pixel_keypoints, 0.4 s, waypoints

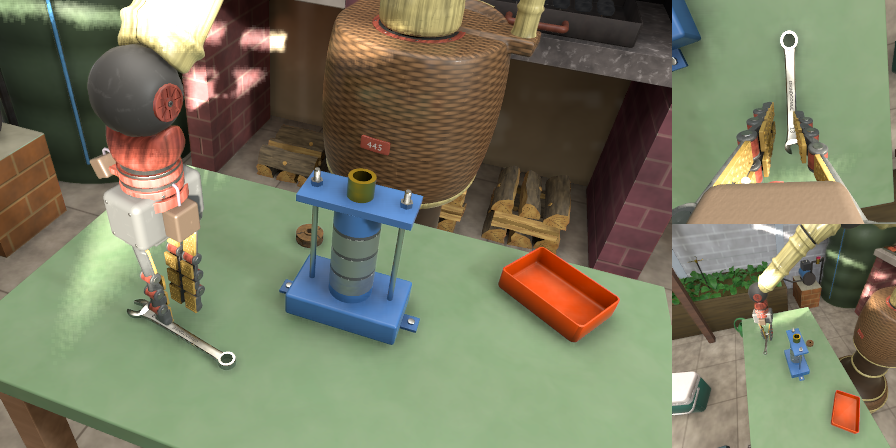R -199 95 679, -6 78 62, -55 50 -67, 24. Camera 547, 6 -78 -62

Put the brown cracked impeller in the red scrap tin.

R425397616444490615410530592
